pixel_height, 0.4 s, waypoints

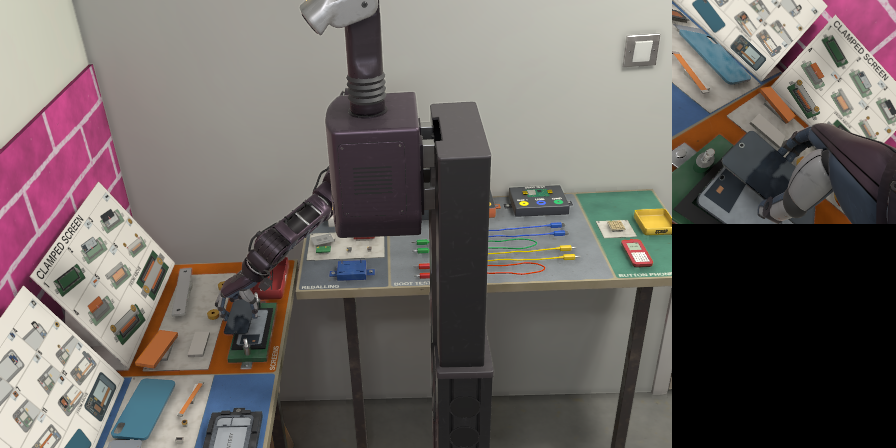R -305 1011 1318, 0 100 0, -100 0 8, 52, tips 12 4 105, 20 69 106, 5 68 105, -8 35 48, -18 35 44. Base. Camera 1072, -4 51 86, 100 8 0

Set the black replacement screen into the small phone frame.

R249319039500497500485t500507500i500497500m500496499r500500500l500500500 B500500500
